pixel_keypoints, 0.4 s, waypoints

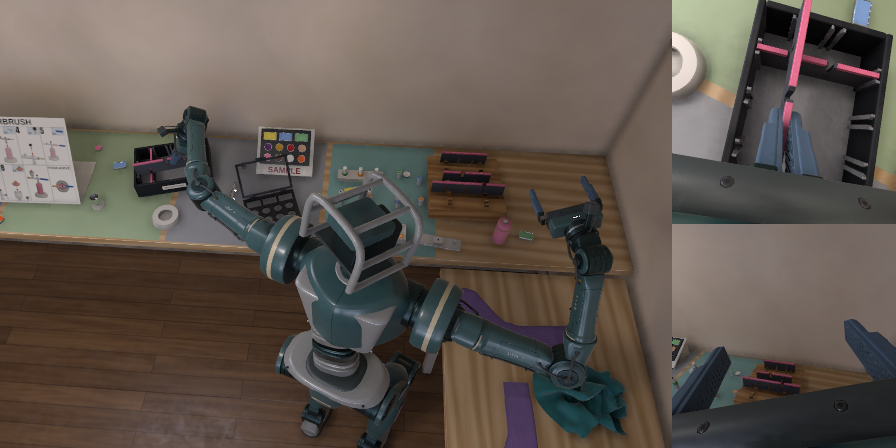R 529 -84 1367, -12 -77 62, 96 -25 -13, 110. L -552 -219 1954, -51 57 64, -19 -81 56, 5. Base. Camera 2424, -1 -57 -82

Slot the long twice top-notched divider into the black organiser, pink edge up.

R739505500 L350370504338403503338407506 B500500500
